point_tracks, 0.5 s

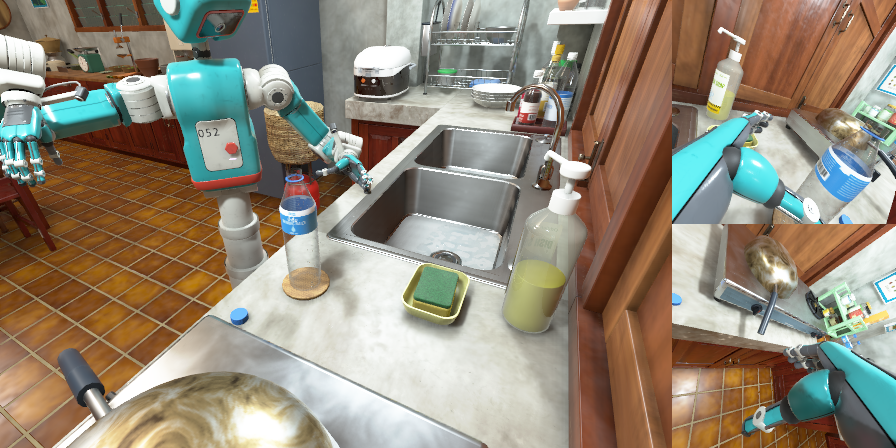R -430 -82 524, 4 85 53, 27 50 -82, 63, tips 10 -8 81, 14 69 82, 3 70 83, -8 70 80, -19 69 68. L 4 -85 680, -59 57 -57, -79 -26 55, 63, tips 10 25 70, 14 -88 70, 2 -88 71, -9 -88 68, -20 -83 54. Camera 470, -4 -85 -52
0: (4.2, 83.3, 0.461)
1: (57.6, 158.7, 0.558)
2: (35.0, 179.4, 0.489)
3: (0.010, -0.008, 0.081)
4: (0.014, 0.069, 0.082)
5: (0.003, 0.070, 0.083)
6: (-0.008, 0.070, 0.080)
7: (-0.019, 0.069, 0.068)
10: (369.6, 151.3, 0.749)
11: (320.2, 175.2, 0.703)
12: (354.5, 183.6, 0.657)
13: (0.010, 0.025, 0.070)
14: (0.014, -0.088, 0.070)
15: (0.002, -0.088, 0.071)
16: (-0.009, -0.088, 0.068)
17: (-0.020, -0.083, 0.054)

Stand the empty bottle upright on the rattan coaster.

done
